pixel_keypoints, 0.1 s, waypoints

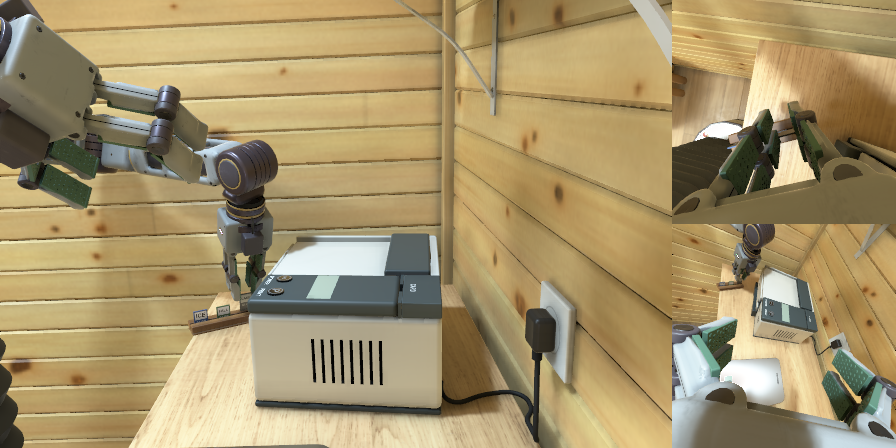R -165 -45 484, 45 40 80, 89 -15 -42, 112. L -165 105 1017, -11 84 53, 90 -14 42, 23. Camera 414, -4 -97 -25

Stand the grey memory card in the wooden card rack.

R181294500 L409509502413591497402593507
